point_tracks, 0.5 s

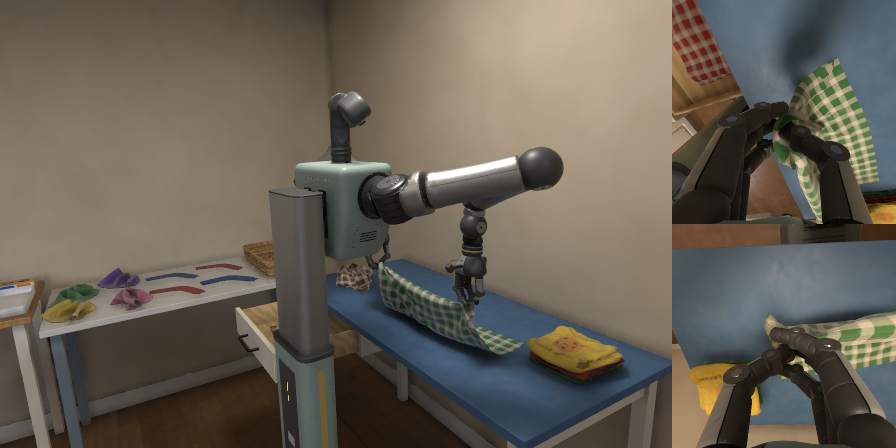R 404 234 1331, 1 98 18, -51 -15 85, 0, tips 0 0 141, 23 -5 141, 0 15 149, -23 -6 142. L 163 161 1728, 1 98 18, 99 -3 11, 0, tips 0 4 141, 23 -4 144, 0 -14 147, -23 -3 143. Base. Camera 1559, -5 -98 -21
0: (470.7, 262.0, 1.310)
1: (471.4, 301.4, 1.323)
2: (466.3, 299.5, 1.339)
3: (0.000, 0.000, 0.141)
4: (0.023, -0.005, 0.141)
5: (0.000, 0.015, 0.149)
6: (-0.023, -0.006, 0.142)
10: (376.7, 234.0, 1.707)
11: (379.0, 263.9, 1.729)
12: (373.9, 264.1, 1.727)
13: (0.000, 0.004, 0.141)
14: (0.023, -0.004, 0.144)
15: (0.000, -0.014, 0.147)
16: (-0.023, -0.003, 0.143)
base: (0.000, 0.000, 0.000)

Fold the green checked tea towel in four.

0: (470.6, 262.4, 1.309)
1: (471.1, 301.9, 1.322)
2: (466.0, 299.9, 1.339)
3: (0.000, 0.015, 0.132)
5: (0.000, -0.007, 0.140)
10: (376.5, 234.4, 1.707)
11: (378.5, 264.3, 1.729)
12: (373.5, 264.4, 1.727)
13: (0.000, -0.010, 0.133)
14: (0.023, 0.003, 0.141)
15: (0.000, 0.003, 0.141)
16: (-0.023, 0.001, 0.141)
